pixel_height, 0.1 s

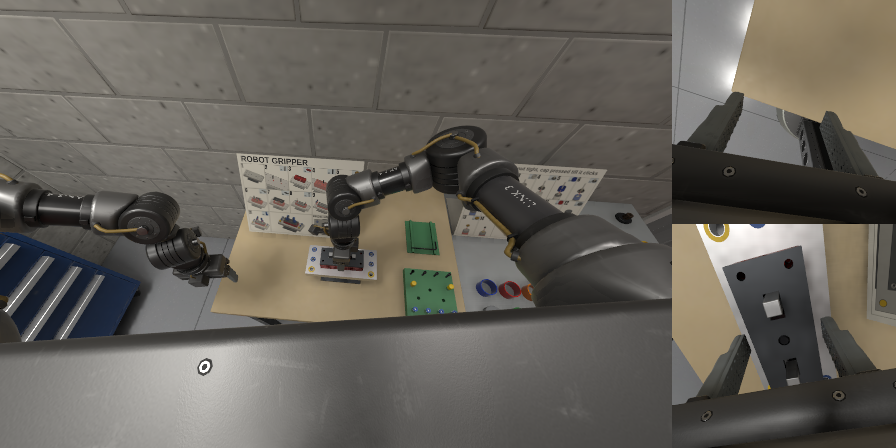R 19 690 285, 0 100 0, 9 0 100, 70. L -334 643 198, 0 100 0, 100 0 6, 76. Base. Camera 793, 0 86 51, 100 0 0

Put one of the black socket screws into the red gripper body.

R342254121500500500500 L218278151 B500500500
